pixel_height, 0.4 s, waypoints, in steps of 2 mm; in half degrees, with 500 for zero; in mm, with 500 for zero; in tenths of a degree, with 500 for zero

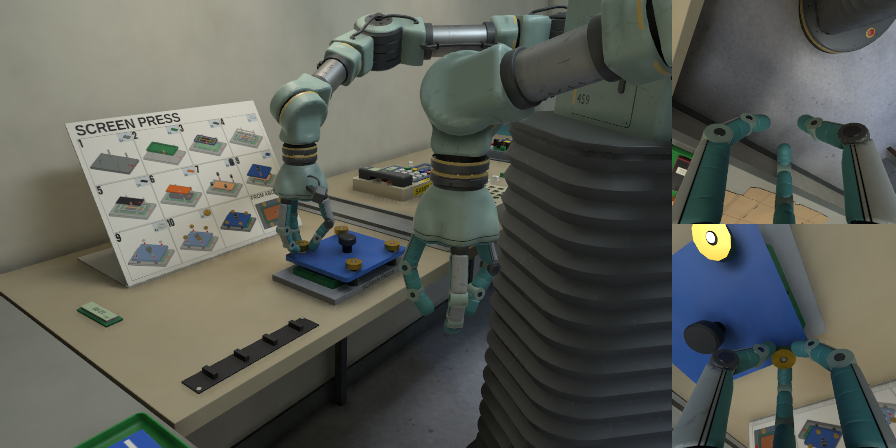R -60 371 932, 0 100 0, -99 0 12, 21, tips 0 -19 147, 17 8 146, -16 10 146. L 131 308 571, 0 100 0, 90 0 44, 36, tips 0 26 146, 23 -13 147, -23 -13 147. Base. Camera 1229, 0 34 94, 100 0 0

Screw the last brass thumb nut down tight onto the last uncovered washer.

R300242429499626501485t500513494i485494493m513490493 L448308461500500500501t500500500i500500500m500500500 B500500500
